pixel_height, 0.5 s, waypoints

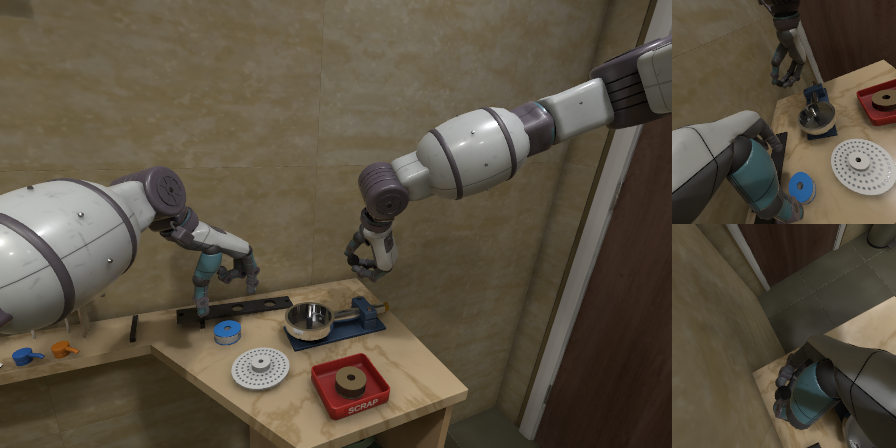R 71 360 772, -51 58 64, 64 75 -17, 18, tips 22 39 152, 34 77 154, 9 78 154. L -190 377 600, 1 100 1, -65 2 -76, 59, tips 21 -4 153, 21 -112 155, 9 -55 92. Base. Camera 476, 2 33 94, 100 -6 0

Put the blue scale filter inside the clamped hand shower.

R355257116499499500485t502514496i499493498m500492497 L226301083500500500496t500495500i500502500m500501499 B500500500
